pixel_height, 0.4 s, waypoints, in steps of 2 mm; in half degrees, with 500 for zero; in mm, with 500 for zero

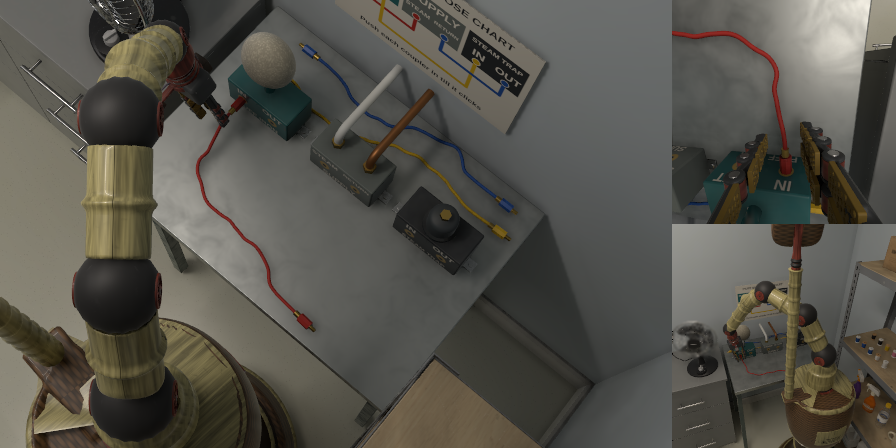R -164 1768 766, 23 97 -3, -76 20 62, 40. Camera 2681, 4 96 29, 100 -5 0

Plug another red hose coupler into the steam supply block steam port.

R231161452506544504500
